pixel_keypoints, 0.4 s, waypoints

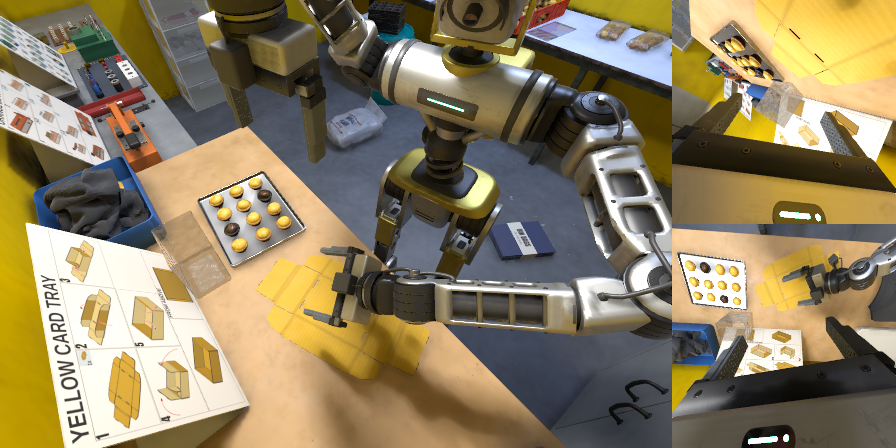R -70 -111 390, 4 62 79, 80 45 -40, 110. L -31 111 627, -71 0 70, -25 93 -25, 110. Base. Camera 689, -4 -62 -79

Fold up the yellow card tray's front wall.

R417197499 L525615516477664517505579560
